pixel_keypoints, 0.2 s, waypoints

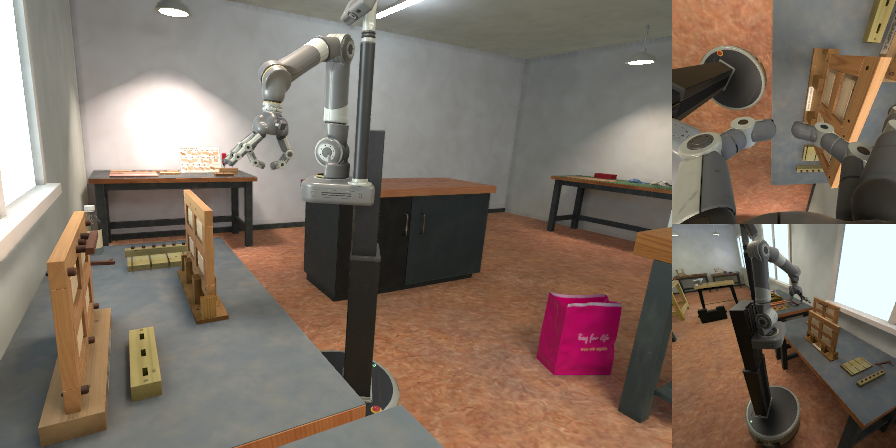R -221 -181 1268, -11 97 20, -88 0 -48, 17, tips 0 -21 158, 30 125 157, 0 19 160, -30 124 157. Base. Camera 567, 5 -97 -22

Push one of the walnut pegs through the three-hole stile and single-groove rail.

R433362508434418506426418510t500500500i500500500m500500501r500500500 B500500500
